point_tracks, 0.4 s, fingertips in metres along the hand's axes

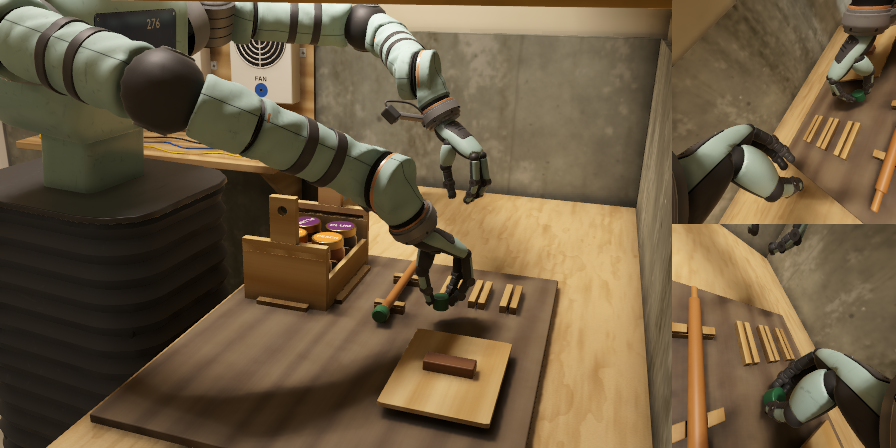R 147 100 988, -1 94 34, 97 -7 23, 14, tips 13 23 104, 20 50 105, 5 51 105. L 198 -48 1130, 0 94 33, -76 -21 61, 18, tips 12 -23 105, 20 -54 106, 6 -54 105. Base. Camera 1272, 0 -94 -33
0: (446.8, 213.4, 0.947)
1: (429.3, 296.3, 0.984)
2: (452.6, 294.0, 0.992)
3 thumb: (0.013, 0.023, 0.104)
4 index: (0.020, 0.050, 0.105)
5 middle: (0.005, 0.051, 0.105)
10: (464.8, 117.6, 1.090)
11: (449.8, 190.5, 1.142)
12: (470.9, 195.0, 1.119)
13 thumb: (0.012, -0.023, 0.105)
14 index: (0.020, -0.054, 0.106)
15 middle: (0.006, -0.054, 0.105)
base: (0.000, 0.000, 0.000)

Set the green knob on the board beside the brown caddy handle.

0: (445.0, 229.7, 0.955)
1: (432.5, 311.1, 0.993)
2: (446.2, 309.6, 0.998)
3 thumb: (0.014, 0.038, 0.100)
4 index: (0.018, 0.042, 0.102)
5 middle: (0.005, 0.044, 0.102)
10: (464.6, 117.4, 1.090)
11: (449.6, 190.3, 1.142)
12: (470.6, 194.9, 1.118)
13 thumb: (0.012, -0.024, 0.104)
14 index: (0.020, -0.054, 0.105)
